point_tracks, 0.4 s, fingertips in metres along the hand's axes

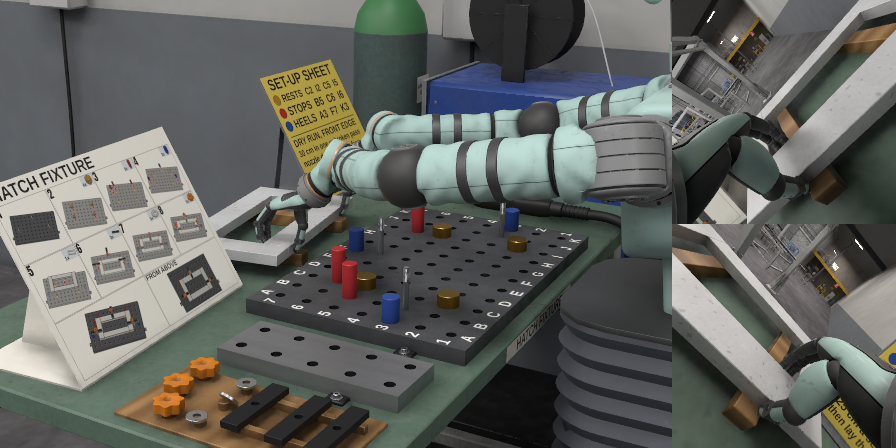R -16 -34 2018, -14 92 37, -92 -26 29, 44, tips 13 11 104, 18 67 105, 3 68 105. L -98 33 1819, -14 92 37, 92 26 -30, 44, tips 13 -11 105, 19 -67 105, 4 -68 105. Base. Camera 623, 0 -95 -32
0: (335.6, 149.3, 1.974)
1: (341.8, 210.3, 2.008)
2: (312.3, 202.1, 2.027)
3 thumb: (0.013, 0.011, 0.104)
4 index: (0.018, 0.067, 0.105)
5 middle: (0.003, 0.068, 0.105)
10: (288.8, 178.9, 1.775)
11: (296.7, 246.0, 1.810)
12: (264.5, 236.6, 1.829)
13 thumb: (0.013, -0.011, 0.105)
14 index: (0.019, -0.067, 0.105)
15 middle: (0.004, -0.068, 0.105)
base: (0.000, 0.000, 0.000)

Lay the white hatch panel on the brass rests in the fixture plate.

0: (335.8, 147.4, 1.973)
1: (338.4, 207.4, 2.010)
2: (315.6, 201.1, 2.024)
3 thumb: (0.017, 0.051, 0.090)
4 index: (0.017, 0.040, 0.097)
5 middle: (0.003, 0.052, 0.101)
10: (289.1, 177.3, 1.775)
11: (292.8, 243.4, 1.811)
12: (268.0, 236.0, 1.826)
13 thumb: (0.016, -0.051, 0.091)
14 index: (0.017, -0.041, 0.098)
15 middle: (0.004, -0.052, 0.101)
